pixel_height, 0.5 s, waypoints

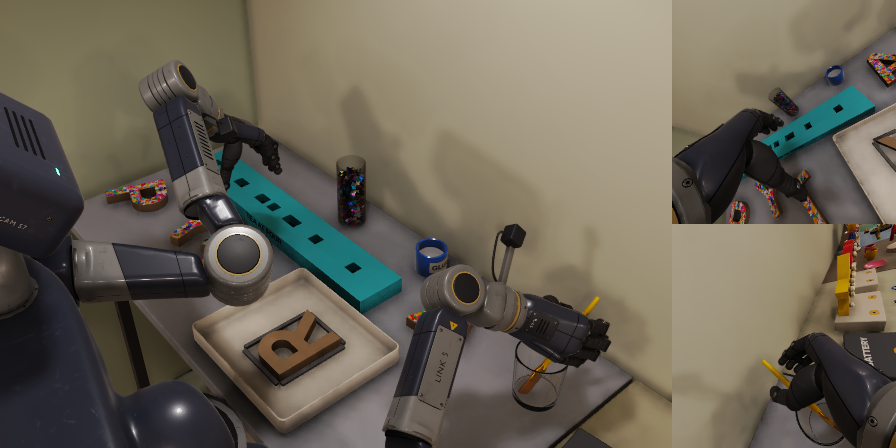R 344 783 811, 57 55 62, 72 4 -69, 36, tips 15 21 124, 21 72 125, 4 73 125, -12 73 122, -28 75 110. L -167 705 1086, 0 100 0, -73 0 -68, 96, tips 15 12 123, 21 -106 124, 4 -106 125, -13 -107 122, -28 -104 102. Base. Camera 926, -1 59 80, 100 2 0

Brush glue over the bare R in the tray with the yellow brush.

R581318143500500500486t500508500i500492500m500492500r500491500l500493500 L248179221500500500500 B500500500
